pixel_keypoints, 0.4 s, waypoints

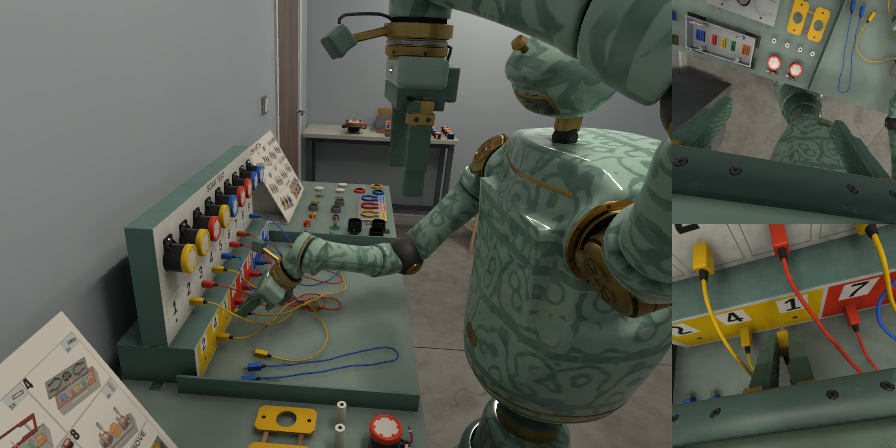R -206 190 985, -73 62 31, 7 -38 92, 12. L 78 -62 504, -3 92 38, 0 -38 93, 110. Base. Camera 620, 4 -93 -38

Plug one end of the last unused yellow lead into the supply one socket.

R443575518406625522408618511 L578250501
